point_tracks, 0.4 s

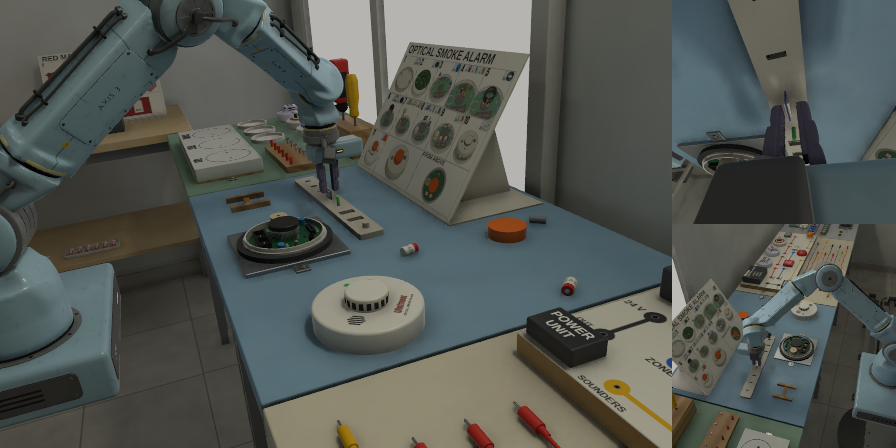R -20 -75 1097, 9 92 38, 92 -22 32, 13. Base. Camera 384, -9 -92 -38
0: (318.7, 124.2, 1.051)
1: (317.1, 186.5, 1.091)
2: (332.9, 183.1, 1.102)
base: (0.000, 0.000, 0.000)

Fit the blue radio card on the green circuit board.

0: (319.5, 128.7, 1.054)
1: (318.0, 190.7, 1.094)
2: (333.7, 187.2, 1.105)
